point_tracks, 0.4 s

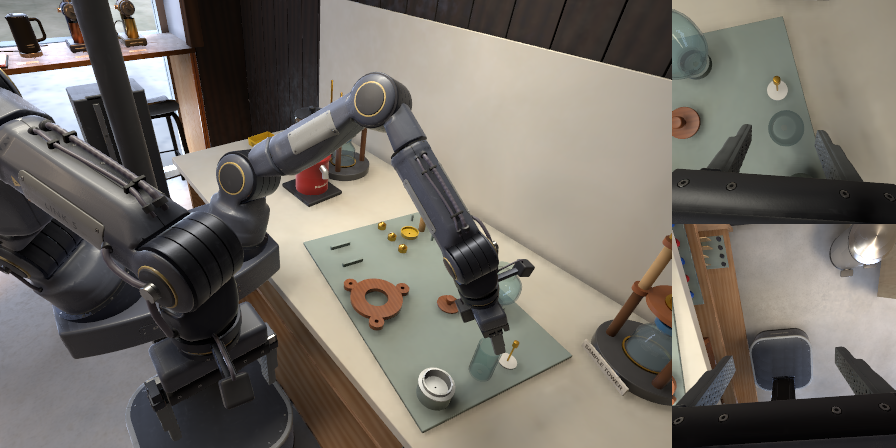R -135 210 483, -4 80 60, -80 33 -50, 110. L 307 214 796, 38 70 60, 11 61 -79, 69. Base. Camera 781, 4 -80 -60
0: (208.2, 334.5, 0.411)
1: (270.5, 369.8, 0.515)
2: (168.6, 429.0, 0.451)
10: (479.4, 294.5, 0.724)
11: (499.2, 349.8, 0.760)
12: (480.3, 313.0, 0.831)
base: (0.000, 0.000, 0.000)

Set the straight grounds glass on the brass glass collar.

0: (208.5, 335.2, 0.411)
1: (270.7, 370.3, 0.515)
2: (168.8, 429.6, 0.450)
10: (478.2, 311.9, 0.751)
11: (497.3, 364.5, 0.788)
12: (479.3, 327.7, 0.858)
